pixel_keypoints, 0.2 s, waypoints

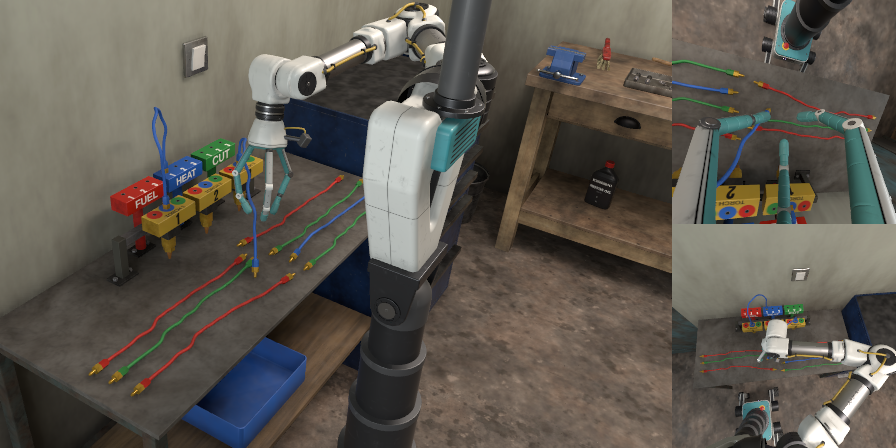R -160 -27 1424, -11 94 32, -72 15 -68, 47, tips 0 -31 199, 25 15 199, -25 15 199. Base. Camera 929, 8 -84 -53

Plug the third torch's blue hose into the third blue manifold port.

R428435536434511531412515537t500500500i500500500m500500500 B500500500
